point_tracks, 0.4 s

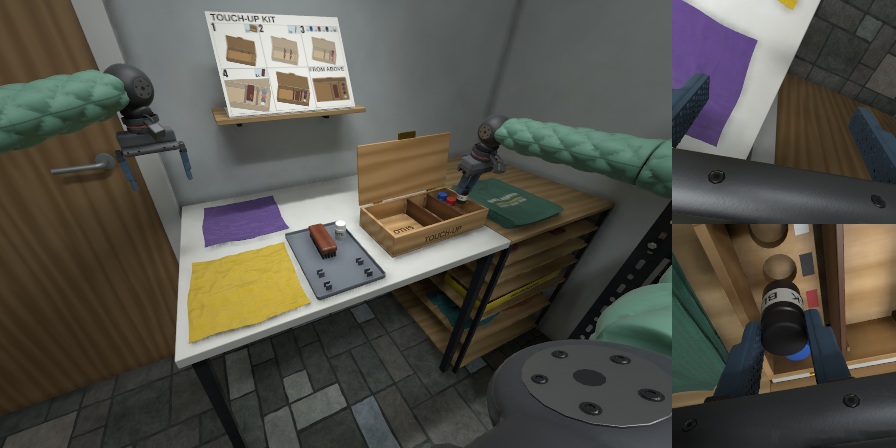R 439 -119 925, -9 73 68, -90 23 -37, 32. L -435 -112 682, 0 84 54, -82 31 -48, 110. Base. Head -35 32. Camera 522, 0 -84 -54
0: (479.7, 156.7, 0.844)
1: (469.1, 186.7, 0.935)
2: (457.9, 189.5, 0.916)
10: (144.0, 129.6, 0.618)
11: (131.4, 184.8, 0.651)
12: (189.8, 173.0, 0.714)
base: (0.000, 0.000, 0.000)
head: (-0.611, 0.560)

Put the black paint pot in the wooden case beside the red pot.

0: (476.9, 167.1, 0.860)
1: (466.3, 195.6, 0.951)
2: (456.4, 198.3, 0.934)
10: (143.8, 129.6, 0.618)
11: (131.2, 184.8, 0.651)
12: (189.7, 173.0, 0.714)
head: (-0.609, 0.560)
